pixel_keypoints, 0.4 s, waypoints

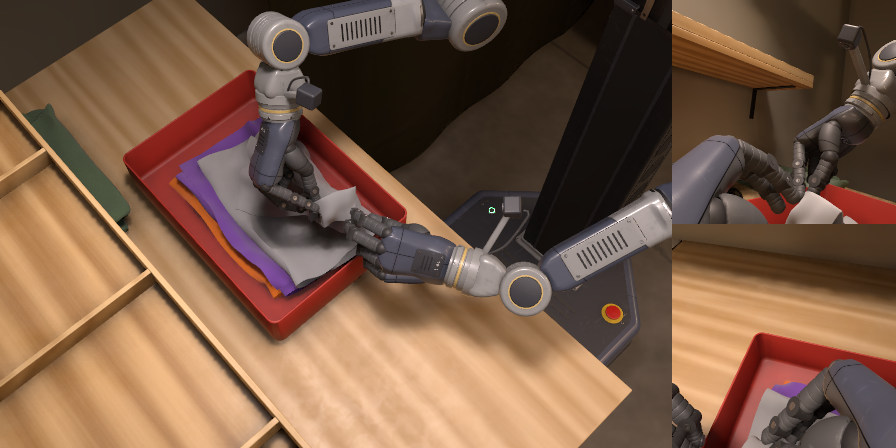R -37 -30 1085, 55 60 58, -72 69 -3, 0, tips 14 39 125, 24 47 125, 6 49 127, -10 43 56, -22 42 51. L 42 -6 1063, -60 -37 71, 76 0 65, 20, tips 15 -29 125, 24 -64 126, 6 -65 125, -10 -40 66, -21 -39 59. Base. Camera 1079, -4 -47 -88

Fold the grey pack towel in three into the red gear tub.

R423386500t508545473i492480490m497477484r500500500l500500500 L586541503538491501519490503t500500500i500500500m500500500r500500501l500500500
